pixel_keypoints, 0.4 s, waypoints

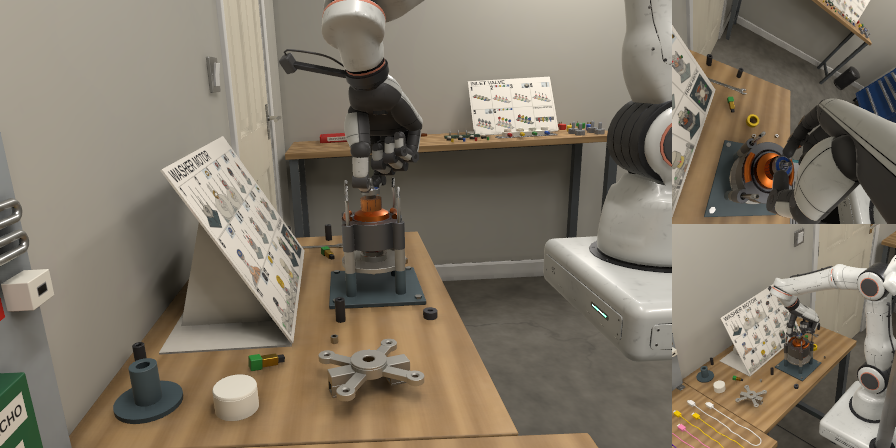R 60 -53 891, 1 99 14, 39 -13 91, 12, tips 24 42 155, 25 89 157, 9 63 94, -14 59 84, -31 57 76. Base. Camera 1165, -6 -96 -27

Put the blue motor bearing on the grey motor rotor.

R534346501531454498538451503t500498500i500501500m500500500r500500499l501500500 B500500500
